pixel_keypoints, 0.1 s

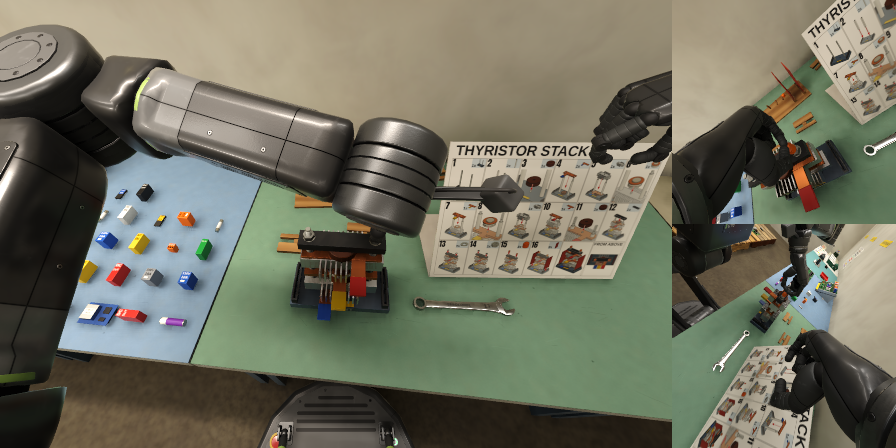R 401 -86 381, 0 62 79, -100 0 0, 17, tips 17 25 107, 17 69 108, 6 44 75, -10 40 66, -21 39 59. L 62 8 415, 0 62 78, -7 78 -62, 0, tips 17 -40 107, 19 -52 109, 7 -44 74, -10 -40 66, -21 -39 60. Base. Head 0 48. Camera 564, 0 -62 -79

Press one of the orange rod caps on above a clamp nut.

R861278500790409500760409500t501499500i500500500m500500500r500500499l500500500 L549421510t501498498i501503498m500500498r500499498l500499498 B500500500 E501500
